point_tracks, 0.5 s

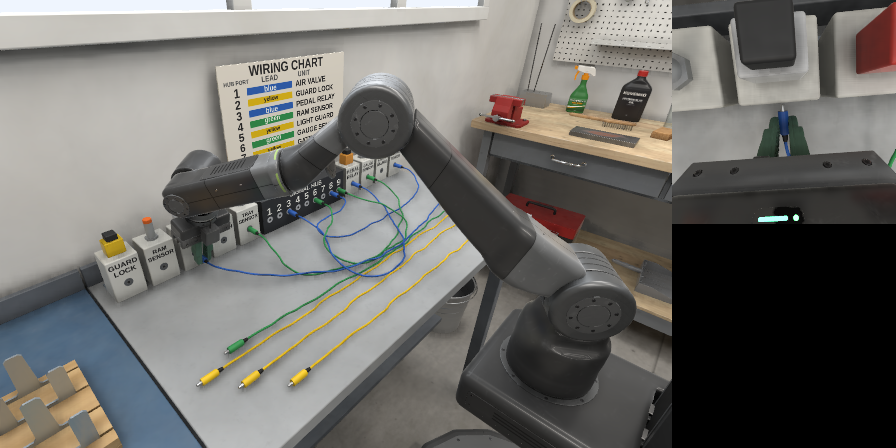R -300 72 869, -20 74 65, 69 -36 62, 11. Base. Camera 556, 1 -86 -51
0: (200.0, 215.2, 0.791)
1: (195.2, 258.1, 0.859)
2: (207.9, 252.3, 0.878)
base: (0.000, 0.000, 0.000)

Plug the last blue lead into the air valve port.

0: (195.5, 211.7, 0.801)
1: (193.3, 253.3, 0.873)
2: (201.5, 249.7, 0.885)
base: (0.000, 0.000, 0.001)
